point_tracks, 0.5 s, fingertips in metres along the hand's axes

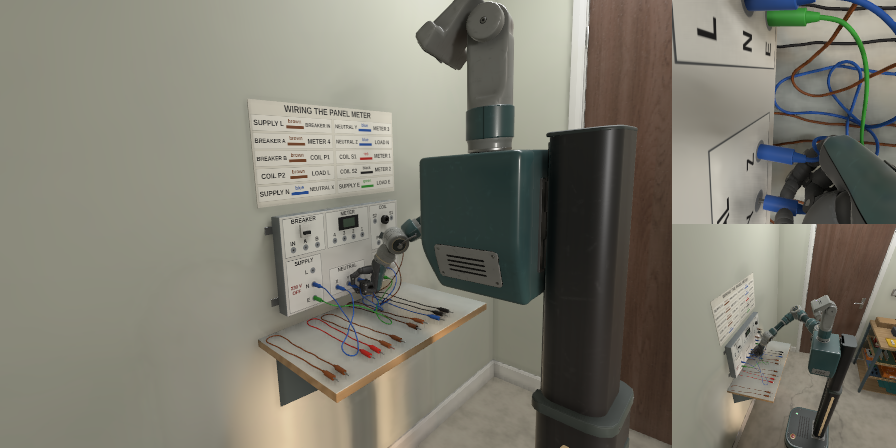R 50 211 1155, -92 39 8, 39 85 35, 0, tips 16 36 107, 18 57 109, 6 45 62, -10 44 56, -22 42 51. Base. Camera 474, -6 -99 -15
0: (383.0, 272.3, 1.146)
1: (348.7, 283.3, 1.151)
2: (351.0, 288.0, 1.158)
3 thumb: (0.016, 0.036, 0.107)
4 index: (0.018, 0.057, 0.109)
5 middle: (0.006, 0.045, 0.062)
6 ring: (-0.010, 0.044, 0.056)
7 little: (-0.022, 0.042, 0.051)
base: (0.000, 0.000, 0.000)

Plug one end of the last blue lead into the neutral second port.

0: (379.0, 269.7, 1.158)
1: (345.1, 280.5, 1.164)
2: (347.3, 285.1, 1.171)
3 thumb: (0.021, 0.060, 0.089)
4 index: (0.023, 0.033, 0.090)
5 middle: (0.006, 0.045, 0.063)
7 little: (-0.021, 0.042, 0.051)
